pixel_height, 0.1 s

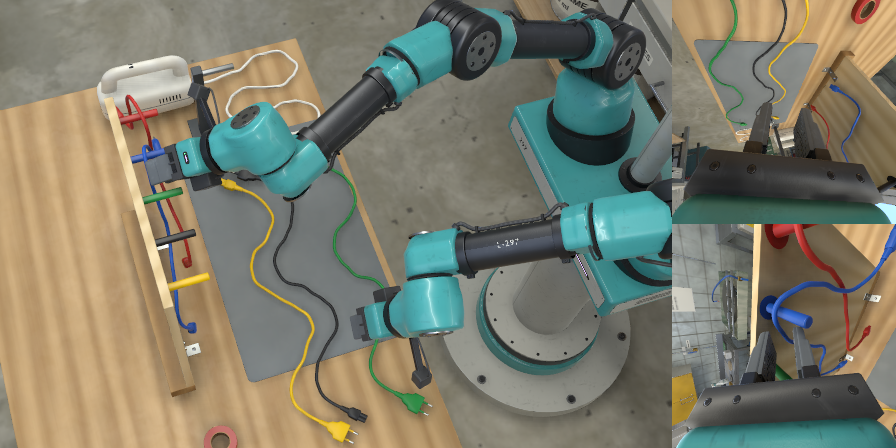R -201 1281 737, -81 58 1, 51 69 51, 24. L 130 1433 546, -43 88 19, -88 -36 -32, 30. Camera 1676, 5 89 45, 100 -5 0

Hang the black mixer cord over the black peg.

R183165393499500500506 L351311209504478485500
